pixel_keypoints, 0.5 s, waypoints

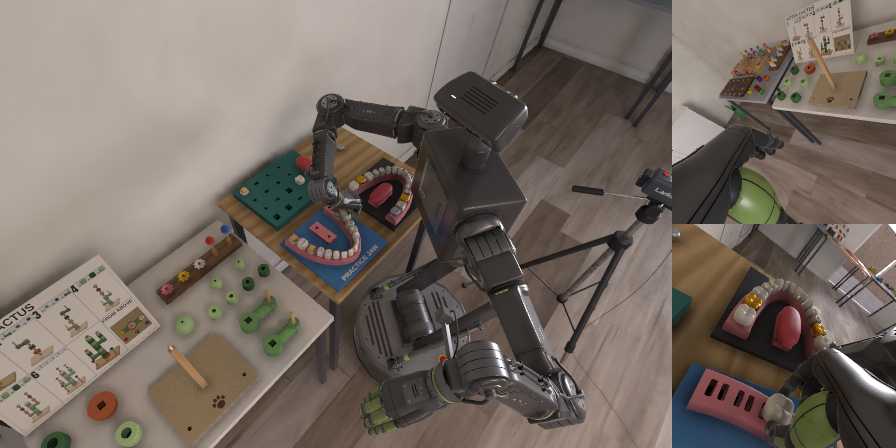R 33 -34 1351, -1 61 79, 83 -43 34, 16, tips 16 24 124, 15 67 125, 7 45 64, -10 43 57, -22 42 52. L 113 336 747, -1 60 80, 98 -14 12, 96, tips 15 12 123, 21 -106 124, 4 -106 125, -13 -107 122, -28 -104 102. Base. Camera 1124, 1 -61 -80

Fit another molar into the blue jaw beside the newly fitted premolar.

R510452508506489510511485506t501507498i501493498m500500500r500499500l501499500 L568737500587755500528772500 B500500500
